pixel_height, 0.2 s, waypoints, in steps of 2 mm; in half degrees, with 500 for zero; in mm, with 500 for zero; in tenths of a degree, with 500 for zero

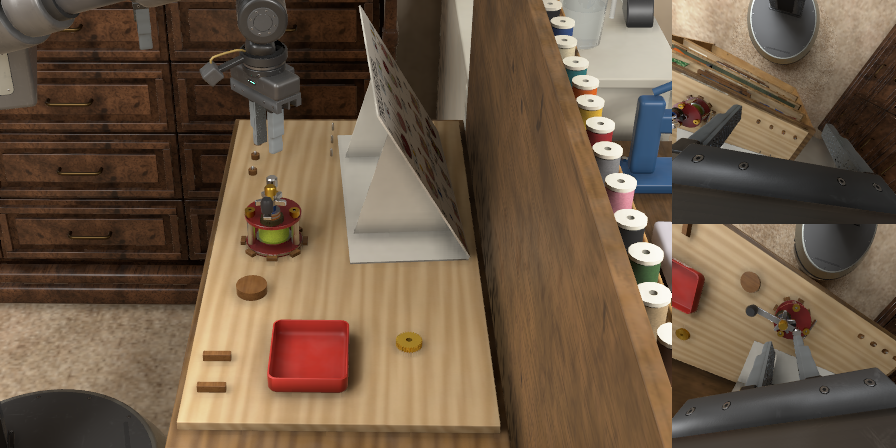R -111 832 1496, 0 100 0, -66 0 75, 27. L -335 763 1767, 0 100 0, -22 0 98, 110. Base. Camera 1912, -1 55 83, 100 1 0

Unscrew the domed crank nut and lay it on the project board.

R268149532500501500500 L142027574 B500500500
